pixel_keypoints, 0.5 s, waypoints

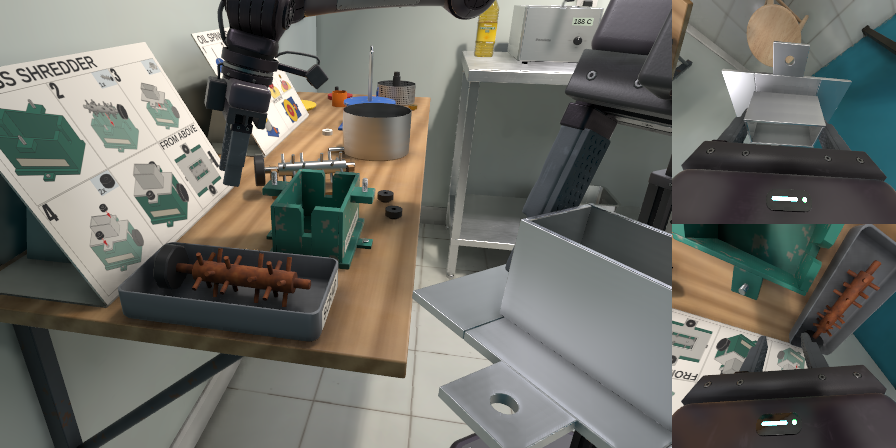R -142 -74 657, -25 90 36, 29 42 -86, 48. L 120 34 202, -35 91 22, 50 38 -78, 86. Base. Camera 351, 1 -90 -43

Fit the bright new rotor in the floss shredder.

R403271590382381582399407603 L900181500890720529696544481 B500500500
